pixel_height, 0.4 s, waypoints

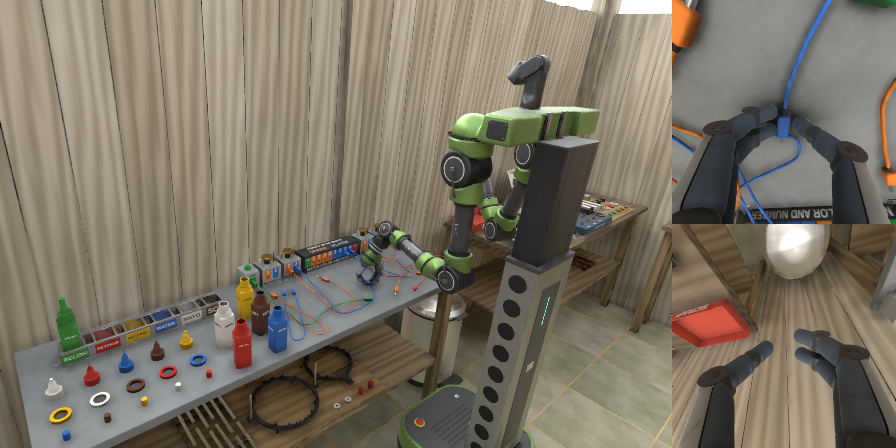R 705 632 2052, -18 90 40, -89 3 -46, 23, tips 0 -21 146, 12 19 147, -12 19 147. L 183 883 1559, 1 100 9, -93 4 -36, 17, tips 0 18 146, 12 -16 147, -12 -15 147. Base. Camera 902, 2 38 93, 100 -5 0

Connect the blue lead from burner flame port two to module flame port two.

R468192270500500500501t500500500i500501500m500500500 L368281016500500499483t500498500i500506500m500503500 B500500500
